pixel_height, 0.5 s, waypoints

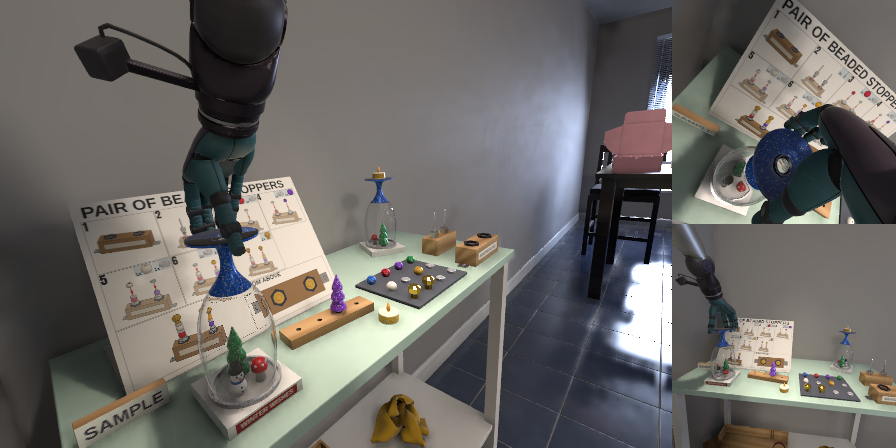R -150 96 368, 4 100 -5, -65 6 76, 96, tips 15 -10 124, 21 105 124, 4 104 125, -12 104 122, -28 103 103. Camera 321, -2 23 97, 100 7 0

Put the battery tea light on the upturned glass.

R232209257500504501500t500500500i500498501m500500500r500500500l500500500
